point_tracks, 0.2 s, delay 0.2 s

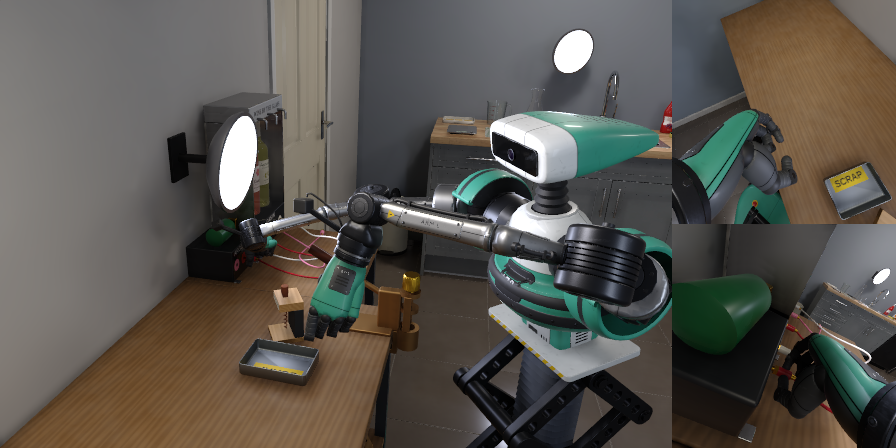R -242 109 1585, -21 76 62, 26 -57 78, 1, tips 17 35 106, 19 57 108, 7 45 61, -10 44 55, -22 42 51. L -37 168 913, -26 65 72, 25 -67 70, 12, tips 18 -27 106, 18 -66 108, 6 -43 74, -10 -40 66, -21 -39 59. Base. Camera 720, 2 -93 -37
0: (257.0, 229.6, 1.510)
1: (250.8, 262.6, 1.577)
2: (253.6, 258.0, 1.593)
3: (0.017, 0.035, 0.106)
4: (0.019, 0.057, 0.108)
5: (0.007, 0.045, 0.061)
6: (-0.010, 0.044, 0.055)
7: (-0.022, 0.042, 0.051)
10: (331.4, 282.2, 0.827)
11: (315.9, 315.2, 0.924)
12: (310.6, 330.5, 0.902)
13: (0.018, -0.027, 0.106)
14: (0.018, -0.066, 0.108)
15: (0.006, -0.043, 0.074)
16: (-0.010, -0.040, 0.066)
17: (-0.021, -0.039, 0.059)
base: (0.000, 0.000, 0.000)

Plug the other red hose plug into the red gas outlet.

0: (252.0, 231.6, 1.509)
1: (244.5, 263.0, 1.579)
2: (247.8, 258.8, 1.594)
3: (0.022, 0.061, 0.087)
4: (0.025, 0.032, 0.087)
5: (0.007, 0.045, 0.062)
6: (-0.011, 0.044, 0.055)
7: (-0.021, 0.042, 0.051)
10: (330.7, 282.4, 0.827)
11: (315.4, 315.3, 0.925)
12: (310.1, 330.8, 0.902)
13: (0.018, -0.027, 0.107)
14: (0.017, -0.066, 0.108)
16: (-0.010, -0.040, 0.067)
base: (0.000, 0.000, -0.001)
